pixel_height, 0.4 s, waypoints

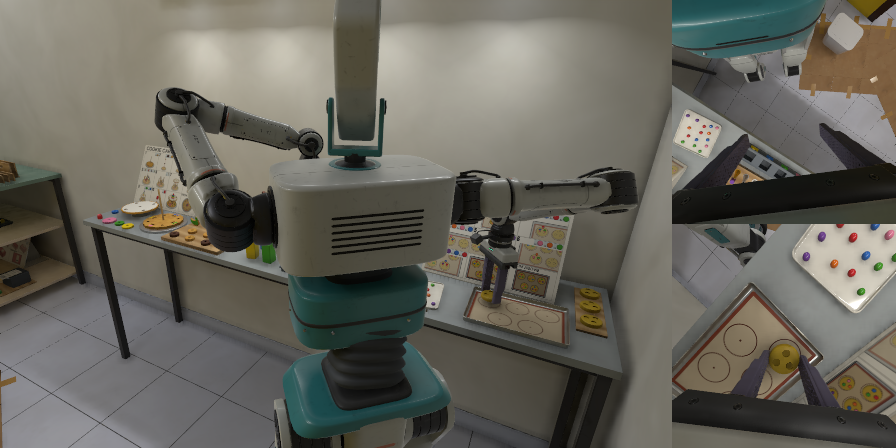R 476 655 1061, 0 100 0, -17 0 99, 54. L -63 444 983, 0 100 0, -96 0 -27, 128. Base. Camera 688, 0 38 93, 100 -1 0

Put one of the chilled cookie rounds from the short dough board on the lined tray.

R489296019500500500512 L310239244 B500500500
